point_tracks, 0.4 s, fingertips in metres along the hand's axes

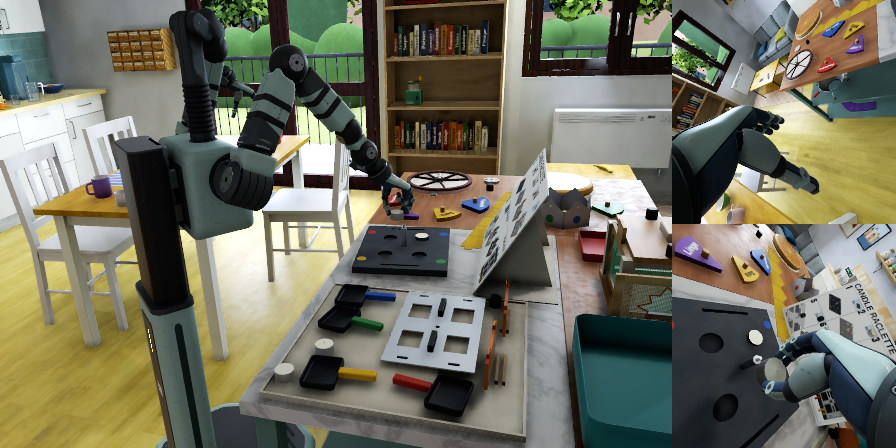R 168 -38 1547, 5 93 36, 94 -17 30, 32, tips 12 15 104, 20 59 105, 5 60 105, -9 36 47. L -300 -375 1906, 5 93 36, -86 23 -46, 81, tips 13 10 103, 18 -89 104, 3 -89 105, -11 -90 102. Base. Camera 1518, -5 -93 -36
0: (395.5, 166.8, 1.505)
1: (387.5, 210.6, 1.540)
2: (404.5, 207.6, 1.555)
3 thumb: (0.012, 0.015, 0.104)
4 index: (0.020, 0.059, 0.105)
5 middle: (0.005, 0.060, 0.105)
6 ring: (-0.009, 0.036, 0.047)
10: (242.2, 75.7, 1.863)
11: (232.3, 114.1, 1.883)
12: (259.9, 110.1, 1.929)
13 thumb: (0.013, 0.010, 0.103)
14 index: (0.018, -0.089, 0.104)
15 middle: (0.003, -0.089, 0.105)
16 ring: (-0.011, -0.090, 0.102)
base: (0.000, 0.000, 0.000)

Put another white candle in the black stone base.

0: (389.9, 178.2, 1.591)
1: (385.2, 219.2, 1.627)
2: (395.9, 216.5, 1.643)
3 thumb: (0.014, 0.032, 0.101)
4 index: (0.019, 0.050, 0.103)
5 middle: (0.005, 0.051, 0.103)
6 ring: (-0.008, 0.036, 0.047)
10: (242.3, 75.7, 1.863)
11: (232.3, 114.2, 1.883)
12: (259.9, 110.1, 1.929)
